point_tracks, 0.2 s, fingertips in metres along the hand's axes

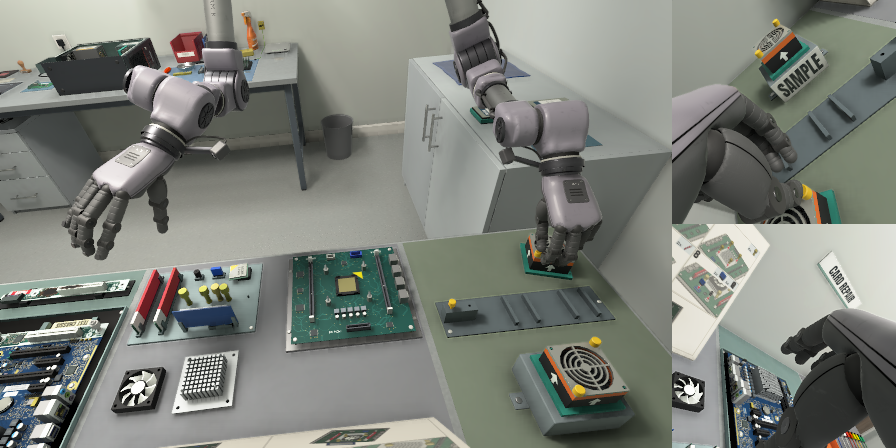R -309 19 521, -25 91 33, -32 25 -92, 96, tips 15 -12 123, 26 105 124, 5 106 125, -16 106 122, -40 102 103. L 378 50 619, 8 79 60, 2 -61 80, 16, tips 15 -33 123, 22 -64 125, 5 -64 125, -11 -40 66, -27 -38 59. Base. Camera 536, -7 -75 -65
0: (136.1, 158.9, 0.481)
1: (161.2, 225.9, 0.574)
2: (94.7, 247.8, 0.468)
3 thumb: (0.015, -0.012, 0.123)
4 index: (0.026, 0.105, 0.124)
5 middle: (0.005, 0.106, 0.125)
6 ring: (-0.016, 0.106, 0.122)
7 little: (-0.040, 0.102, 0.103)
10: (566.3, 194.3, 0.547)
11: (540.1, 244.0, 0.633)
12: (549.5, 257.4, 0.605)
13 thumb: (0.015, -0.033, 0.123)
14 index: (0.022, -0.064, 0.125)
15 middle: (0.005, -0.064, 0.125)
16 ring: (-0.011, -0.040, 0.066)
17 little: (-0.027, -0.038, 0.059)
base: (0.000, 0.000, 0.000)

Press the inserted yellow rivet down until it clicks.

0: (135.4, 158.3, 0.481)
1: (160.5, 225.3, 0.575)
2: (94.0, 247.0, 0.469)
10: (566.1, 194.0, 0.546)
11: (538.6, 242.4, 0.636)
12: (550.2, 258.9, 0.600)
13 thumb: (0.016, -0.025, 0.126)
14 index: (0.022, -0.064, 0.126)
15 middle: (0.005, -0.064, 0.126)
